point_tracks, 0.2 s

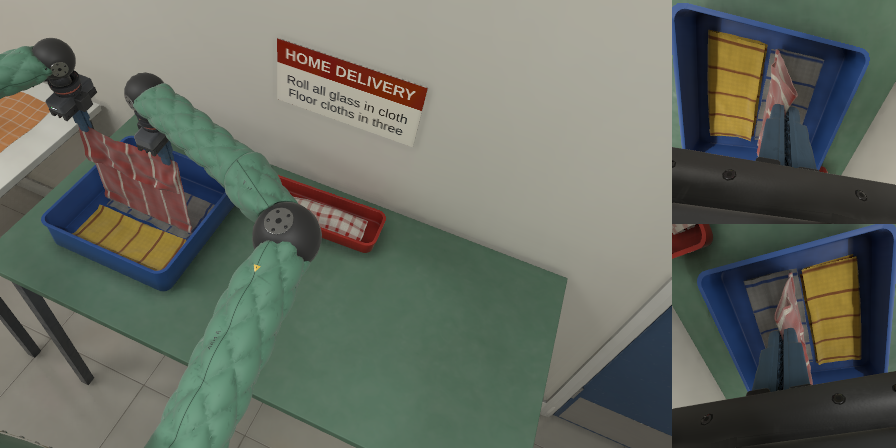R -412 -161 1346, -4 56 82, -41 74 -53, 2. L -635 -250 1393, -4 56 83, 41 -74 53, 2. Camera 2140, 8 -62 -78
0: (155.0, 122.3, 1.247)
1: (169.1, 154.3, 1.352)
2: (163.8, 160.5, 1.341)
10: (67.1, 88.1, 1.294)
11: (87.0, 121.4, 1.399)
12: (81.2, 127.2, 1.388)

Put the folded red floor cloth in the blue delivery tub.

0: (156.8, 126.1, 1.260)
1: (170.7, 157.3, 1.365)
2: (165.4, 163.7, 1.353)
10: (69.7, 92.7, 1.308)
11: (89.4, 125.1, 1.413)
12: (83.5, 131.1, 1.401)
